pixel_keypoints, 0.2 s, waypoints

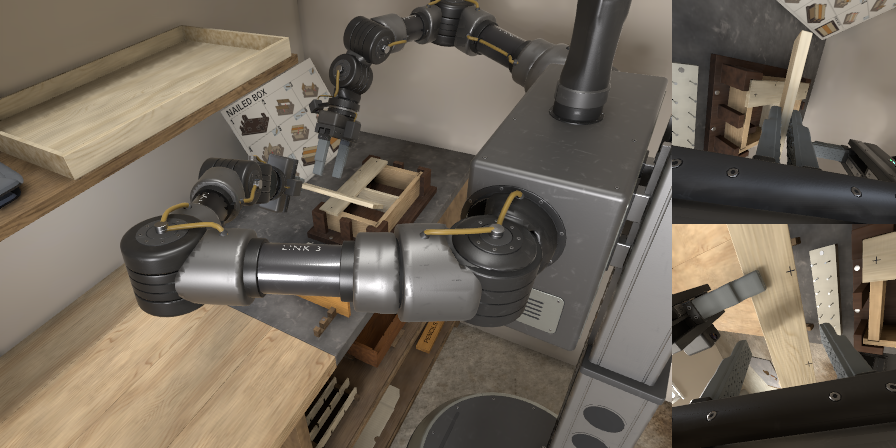R -17 -116 1041, -23 96 14, 48 -1 88, 73. L -85 -88 1056, 33 -6 94, 23 -96 -14, 8. Base. Camera 1589, -9 -78 -62

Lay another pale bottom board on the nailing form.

R501356504478435504499439503 L436438499462433500459447499 B500500500
